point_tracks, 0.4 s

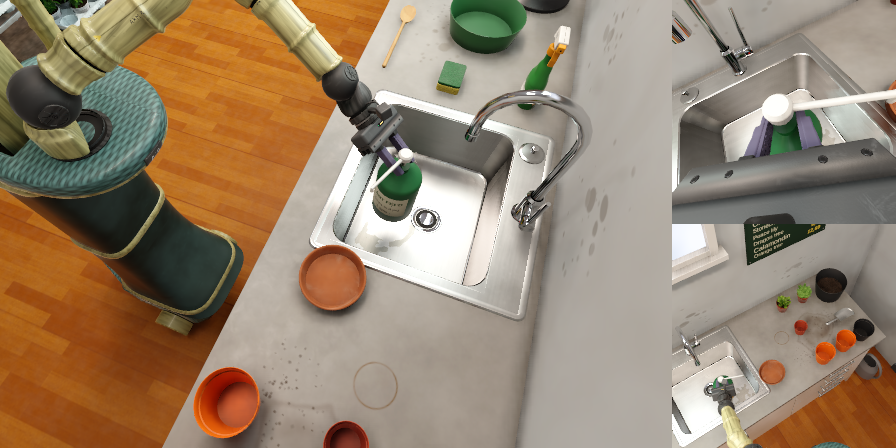R 149 -133 889, 63 71 31, -62 70 -36, 32. Camera 862, 0 -45 -89
0: (369.5, 120.4, 0.851)
1: (408.5, 155.7, 0.898)
2: (395.5, 170.8, 0.879)

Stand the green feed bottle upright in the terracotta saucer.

0: (365.0, 96.6, 0.759)
1: (407.6, 138.8, 0.803)
2: (395.6, 152.2, 0.788)
